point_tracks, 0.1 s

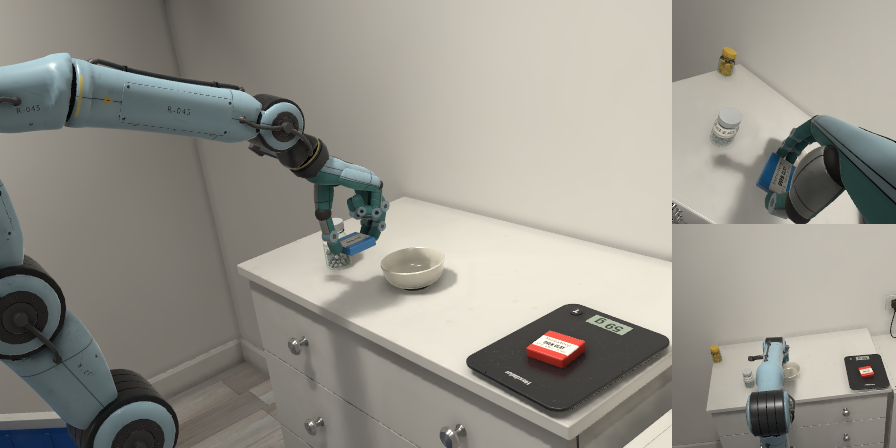R 28 21 1241, 16 93 34, 79 -33 52, 51, tips 18 21 148, 28 89 150, 8 89 149, -11 48 71, -25 47 64. Camera 552, -16 -93 -34
0: (340.9, 167.3, 1.200)
1: (335.3, 243.1, 1.223)
2: (368.3, 228.8, 1.260)
3: (0.018, 0.021, 0.148)
4: (0.028, 0.089, 0.150)
5: (0.008, 0.089, 0.149)
6: (-0.011, 0.048, 0.071)
7: (-0.025, 0.047, 0.064)

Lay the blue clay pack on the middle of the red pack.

0: (367.0, 165.2, 1.145)
1: (364.5, 243.1, 1.171)
2: (391.0, 231.2, 1.201)
3: (0.018, 0.032, 0.147)
4: (0.027, 0.084, 0.149)
5: (0.008, 0.084, 0.148)
6: (-0.012, 0.048, 0.070)
7: (-0.025, 0.047, 0.062)
